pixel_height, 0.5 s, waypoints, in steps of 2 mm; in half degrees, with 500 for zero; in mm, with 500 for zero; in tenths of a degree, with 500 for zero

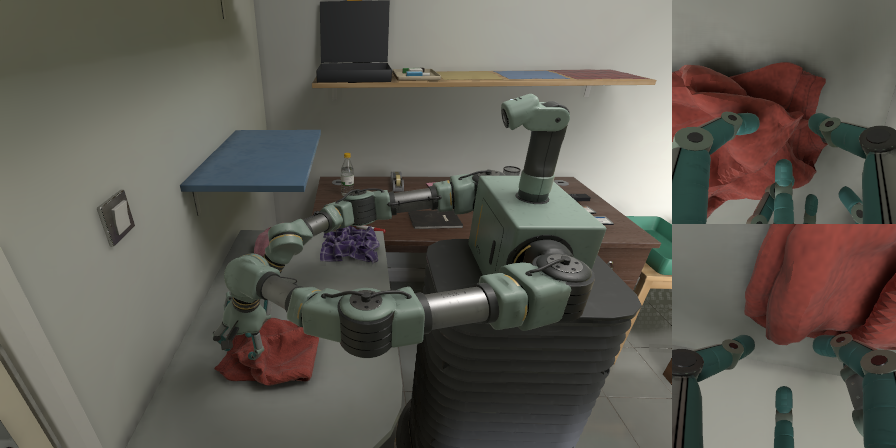R -252 690 777, -51 85 -17, -8 -24 -97, 62, tips 0 -39 146, 33 19 146, -34 19 146. L -236 697 679, -20 97 14, -94 -15 -30, 53, tips 0 35 146, 30 -18 147, -30 -17 146. Base. Camera 1543, -1 48 88, 100 2 0

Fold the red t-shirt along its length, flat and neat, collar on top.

R242321414500500500499t500500500i500500500m500500500 L243351409499500500499t500500500i500500500m500500500 B500500500
